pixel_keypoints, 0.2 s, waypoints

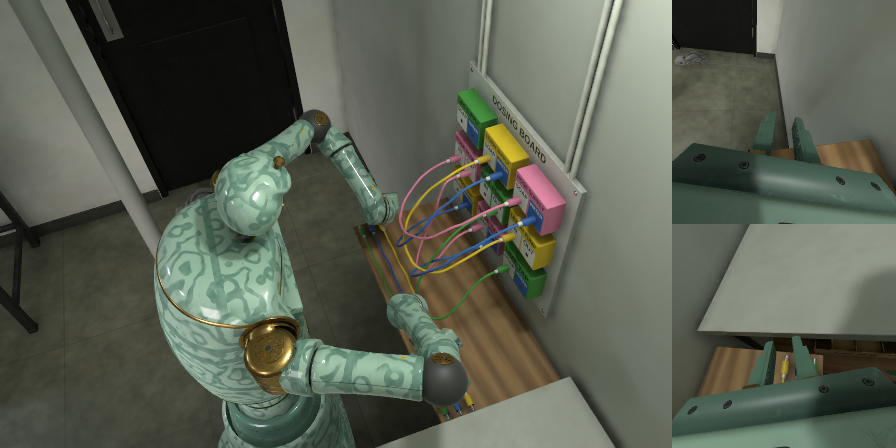R 280 366 1355, 58 82 5, -79 57 -22, 24. L 131 -81 1831, 6 -22 97, 99 -12 -9, 24. Camera 1423, -11 -64 -76

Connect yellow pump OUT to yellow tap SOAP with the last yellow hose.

R602680531633742526617755528 L548486500550473502536477499
